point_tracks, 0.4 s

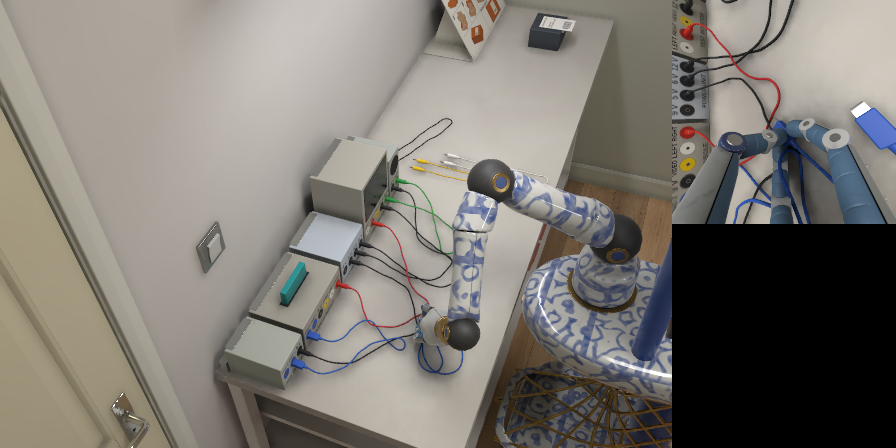R 222 246 1774, -18 6 98, 30 95 0, 6, tips 0 -5 142, 14 3 146, -14 2 146. Base. Camera 2287, -8 -70 -71
0: (440.9, 327.0, 1.656)
1: (423.3, 317.7, 1.774)
2: (426.5, 328.0, 1.774)
3: (0.000, -0.005, 0.142)
4: (0.014, 0.003, 0.146)
5: (-0.014, 0.002, 0.146)
base: (0.000, 0.000, 0.000)

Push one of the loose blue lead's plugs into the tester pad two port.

0: (441.2, 321.7, 1.643)
1: (423.9, 314.0, 1.761)
2: (426.3, 321.8, 1.761)
3: (0.000, -0.004, 0.142)
4: (-0.001, -0.001, 0.139)
5: (0.001, -0.001, 0.139)
